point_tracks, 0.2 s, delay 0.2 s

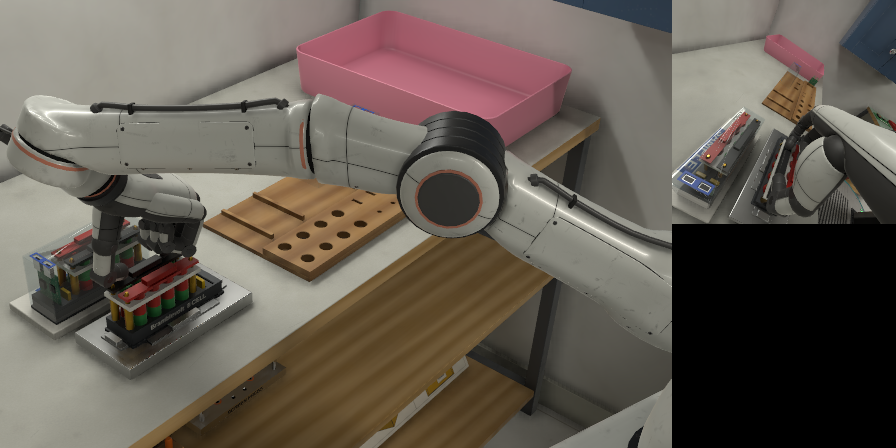R -250 55 1257, -11 80 60, 64 -40 65, 33, tips 23 29 157, 23 102 158, 9 63 91, -14 61 81, -32 59 73. Camera 1604, 4 -84 -54
0: (142.0, 189.8, 1.186)
1: (127.3, 273.9, 1.240)
2: (158.5, 256.5, 1.275)
3: (0.023, 0.029, 0.157)
4: (0.023, 0.102, 0.158)
5: (0.009, 0.063, 0.091)
6: (-0.014, 0.061, 0.081)
7: (-0.032, 0.059, 0.073)

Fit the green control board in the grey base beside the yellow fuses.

0: (141.2, 178.1, 1.177)
1: (127.1, 262.9, 1.232)
2: (157.1, 246.5, 1.265)
3: (0.022, 0.030, 0.157)
5: (0.009, 0.062, 0.104)
6: (-0.014, 0.057, 0.093)
7: (-0.030, 0.056, 0.084)
